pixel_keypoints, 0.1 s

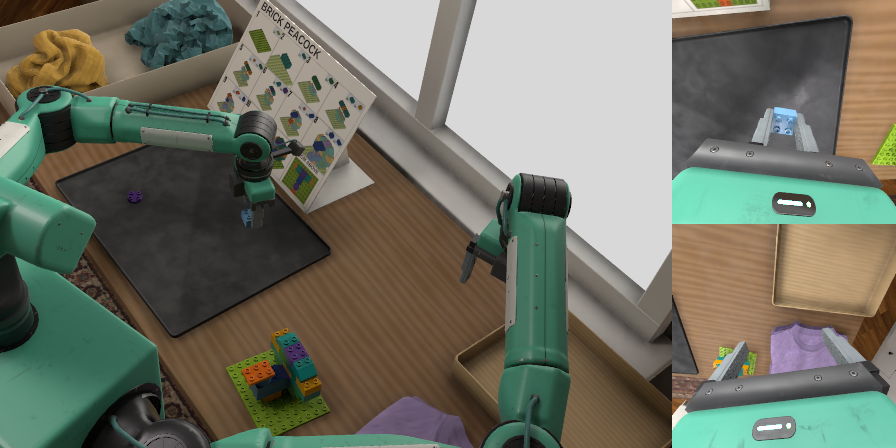R 257 110 1236, -10 68 72, 81 48 -34, 110. L -165 -18 1561, -9 67 73, 38 71 -60, 31. Camera 1225, 10 -68 -73

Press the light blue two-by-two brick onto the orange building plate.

R682527500626572500698635500 L420440470420512477417501466
